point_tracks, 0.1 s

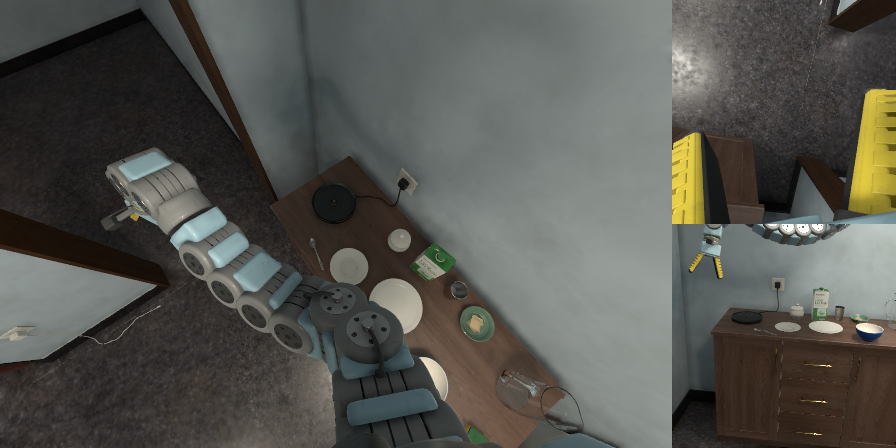R -474 11 712, -34 47 81, -87 -48 -9, 92. Base. Camera 1040, 0 -36 -93
0: (149.3, 203.6, 0.614)
1: (178.6, 236.9, 0.717)
2: (139.9, 217.0, 0.707)
base: (0.000, 0.000, 0.000)

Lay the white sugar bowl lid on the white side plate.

0: (151.9, 203.9, 0.618)
1: (181.5, 236.7, 0.721)
2: (142.7, 217.6, 0.711)
base: (-0.001, 0.000, 0.000)
